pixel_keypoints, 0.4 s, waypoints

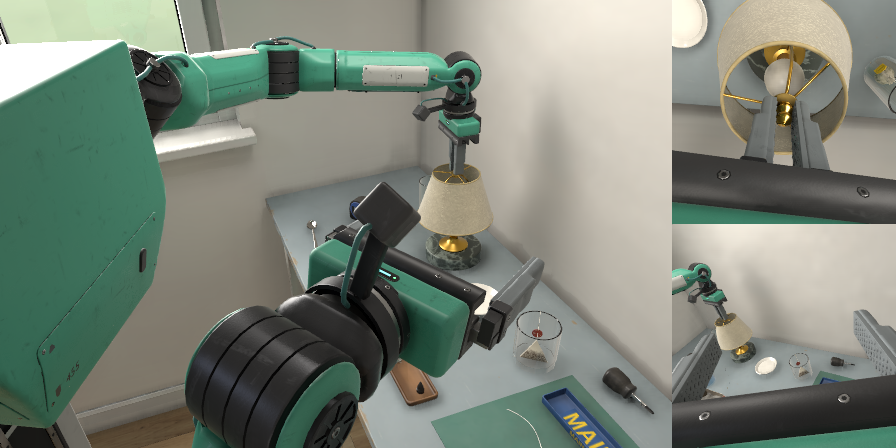R 97 16 439, 63 -35 70, 78 36 -52, 110. L 265 -126 1210, 8 85 52, -21 -50 84, 13. Base. Camera 786, -8 -85 -53

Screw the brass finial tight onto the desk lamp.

R533632500553486500697579500 L621336500615408504623420496 B500500500
